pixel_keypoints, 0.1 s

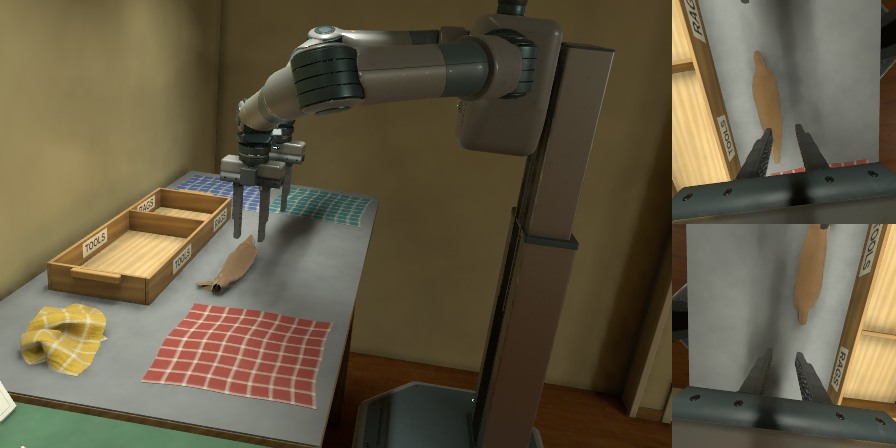R -158 -49 1573, -11 94 33, -98 -15 9, 42. L -190 21 1369, -10 94 34, 99 14 -10, 42. Base. Camera 604, 10 -94 -34

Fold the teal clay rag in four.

R456387533465456533442452533 L435419533445498532419492532 B500500500
